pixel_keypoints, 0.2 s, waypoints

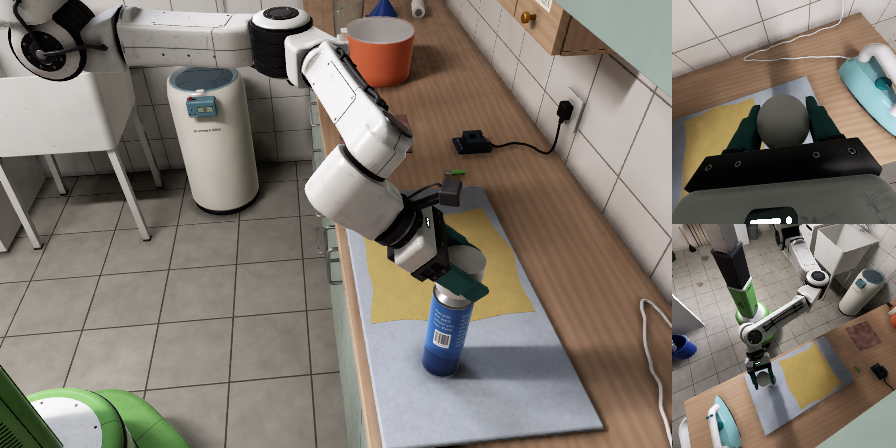R 185 66 708, 79 49 37, -6 67 -74, 59. Camera 768, -1 -75 -66

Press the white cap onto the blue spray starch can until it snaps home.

R570503531629538526635595533
